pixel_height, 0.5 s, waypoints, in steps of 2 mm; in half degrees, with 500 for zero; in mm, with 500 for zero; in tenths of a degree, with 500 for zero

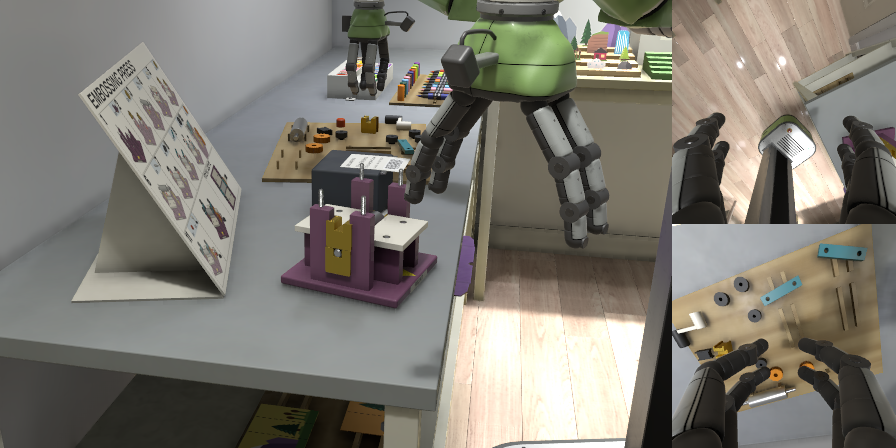R 64 292 1498, 0 100 -1, -35 -1 -94, 32, tips 18 -25 147, 18 24 147, -18 24 146, -18 -24 147. L 136 211 586, 0 100 0, -75 0 66, 126, tips 18 74 147, 18 -74 147, -18 -74 147, -18 74 147. Base. Camera 1229, 0 36 93, 100 0 0

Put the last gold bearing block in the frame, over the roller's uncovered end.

R370099440501498500501t500500500i500500500m500500500r500500500 L500201510 B500500500
